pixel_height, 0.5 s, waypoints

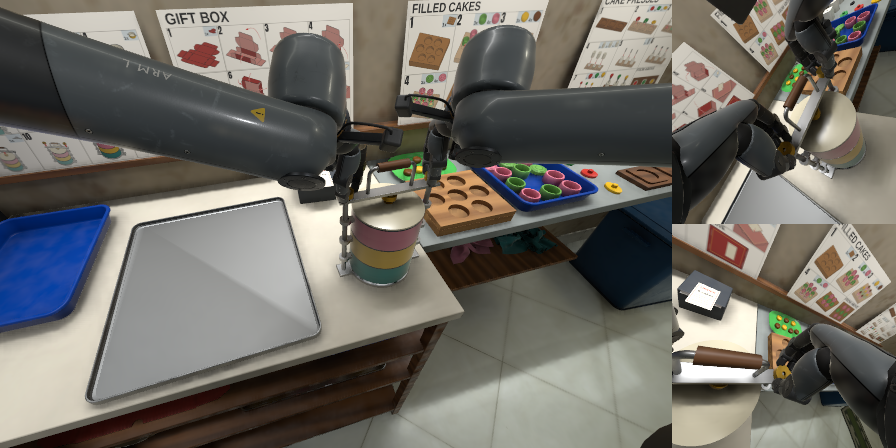R 173 289 438, 0 100 0, 21 0 98, 18, tips 17 29 123, 25 63 124, 6 64 124, -13 41 57. L 19 288 387, -1 100 1, -32 0 -95, 19, tips 16 -29 123, 25 -64 125, 6 -65 125, -13 -42 57. Base. Head -7 43. Camera 511, 0 69 73, 100 0 0

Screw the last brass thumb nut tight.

R431172222501552499486t502515496i500495499m500492497r500502499 L346188224500521500484t501487496i500506498m500507497r500499499 B500500500
